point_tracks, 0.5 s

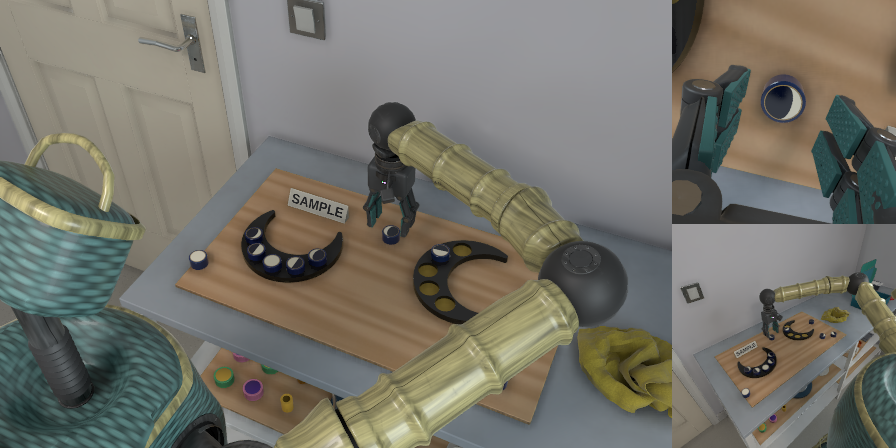R 112 -11 1488, 4 72 69, -90 -28 35, 60. Camera 1090, -4 -72 -69
0: (390.6, 172.2, 1.405)
1: (408.3, 223.1, 1.475)
2: (372.1, 212.3, 1.502)

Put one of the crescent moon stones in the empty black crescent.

0: (390.7, 177.7, 1.416)
1: (408.1, 227.9, 1.485)
2: (372.2, 217.1, 1.513)
